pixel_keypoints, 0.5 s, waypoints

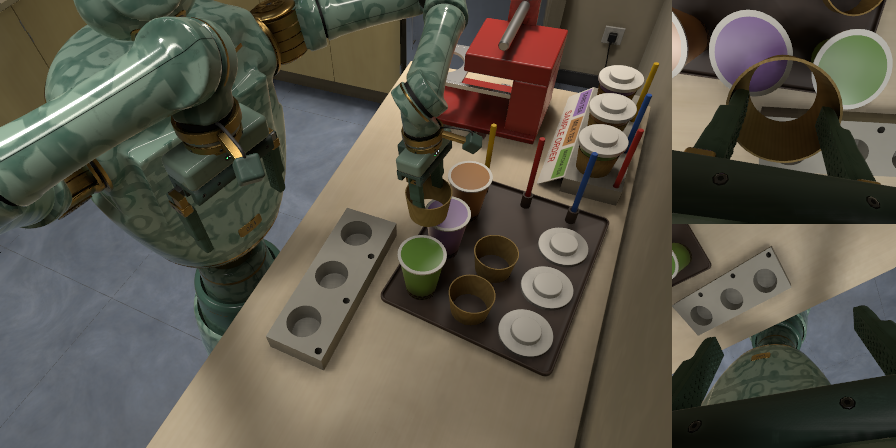R -116 -17 638, 10 63 77, -66 62 -42, 110. L 172 -58 971, 19 66 72, -59 67 -46, 57. Base. Camera 936, -11 -63 -77

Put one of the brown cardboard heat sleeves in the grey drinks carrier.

R378368500 L519418501516511499541468503 B500500500
